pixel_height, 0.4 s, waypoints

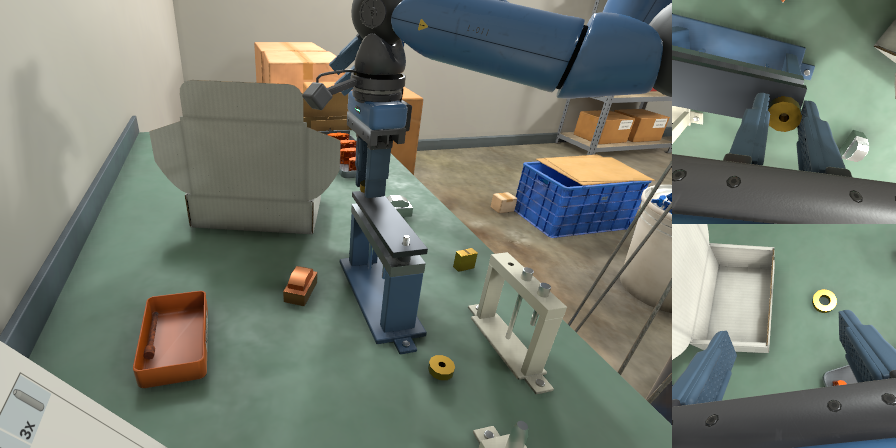R 14 147 839, -72 69 4, -11 -17 98, 94. L 57 248 569, 0 100 0, -29 0 96, 28. Base. Camera 399, 2 49 87, 100 -3 0

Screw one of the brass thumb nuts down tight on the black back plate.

R340074252 L369182151500560500511
